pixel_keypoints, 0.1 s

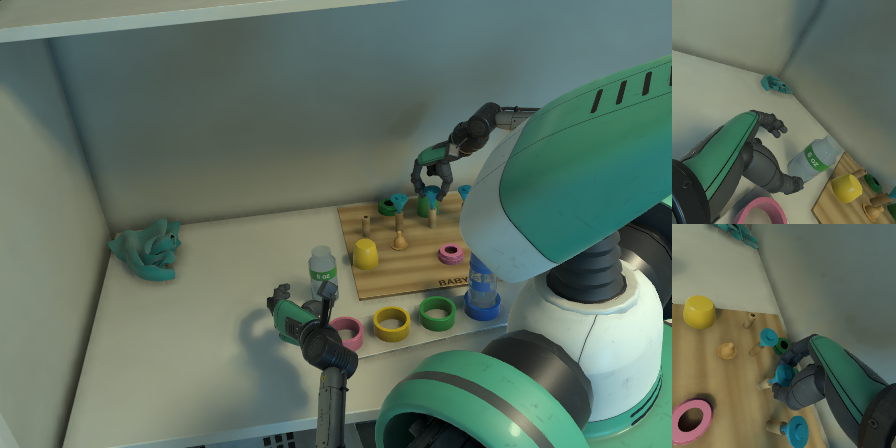R 209 -66 1437, 6 81 58, -81 -30 51, 22, tips 15 29 123, 23 65 124, 6 66 124, -10 40 60, -21 40 54. L -52 133 1226, 27 -26 93, 96 10 -25, 74, tips 15 -2 125, 24 -91 126, 7 -91 126, -10 -41 66, -22 -39 60. Base. Camera 883, -6 -82 -57

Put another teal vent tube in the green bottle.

R596365489600441492589436487t500507499i500497500m500495499r500501497l500501498 L453632515499600513449590514t500500500i500500500m500500500r500500500l500500500 B500500500
